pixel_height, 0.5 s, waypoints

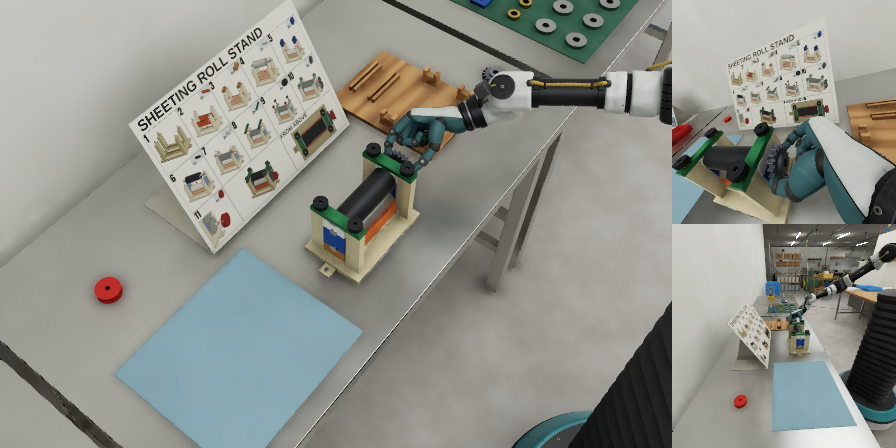R 121 1124 936, -55 52 -66, -77 -1 63, 30, tips 13 16 124, 15 76 125, 6 45 63, -10 43 56, -22 42 50. Base. Camera 1233, 0 82 57, 100 0 0

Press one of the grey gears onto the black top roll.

R399158110500500500485t503522496i503480496m500500500r500499500l500500500 B500500500
